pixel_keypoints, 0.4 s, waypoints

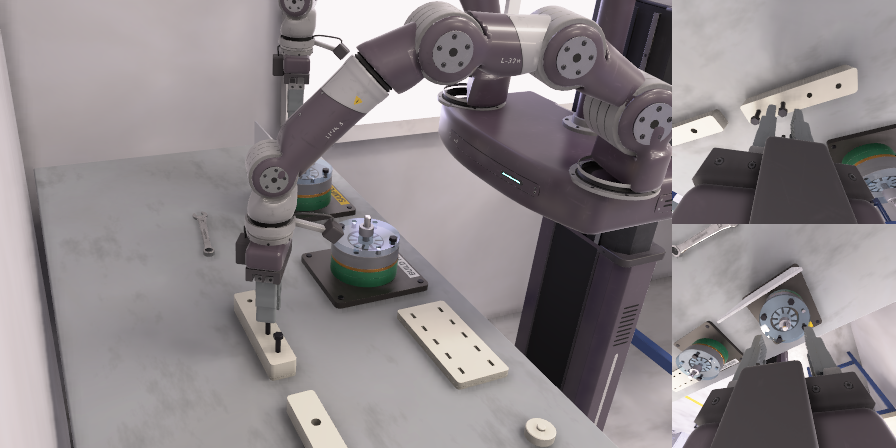R -83 -224 1407, -6 88 47, -8 -48 88, 56. L -99 123 1031, -6 88 47, 12 -47 88, 24. Base. Camera 1527, 6 -88 -47

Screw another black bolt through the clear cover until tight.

R460245500459342500458323500 L434524504435617503429643502 B500500500
